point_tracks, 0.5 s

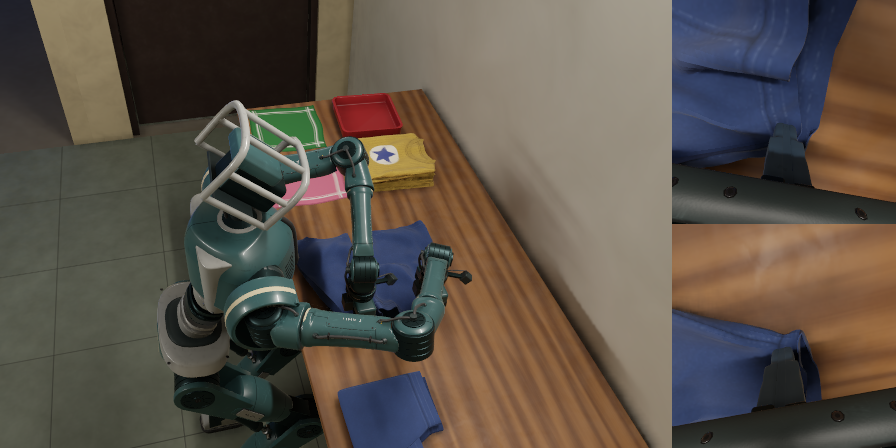R 239 226 1713, -4 71 71, 24 69 -68, 0. L 57 255 1674, -5 70 71, 25 70 -67, 0. Base. Camera 1384, 5 -70 -71
0: (431.6, 279.0, 1.628)
1: (423.6, 305.1, 1.720)
2: (426.1, 311.0, 1.706)
10: (360.2, 292.3, 1.588)
11: (357.9, 324.2, 1.667)
12: (355.8, 318.0, 1.680)
base: (0.000, 0.000, 0.000)

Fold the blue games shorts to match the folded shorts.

0: (431.1, 281.2, 1.634)
1: (423.2, 307.1, 1.726)
2: (425.7, 312.9, 1.712)
10: (359.9, 294.2, 1.594)
11: (357.6, 326.0, 1.673)
12: (355.5, 319.8, 1.686)
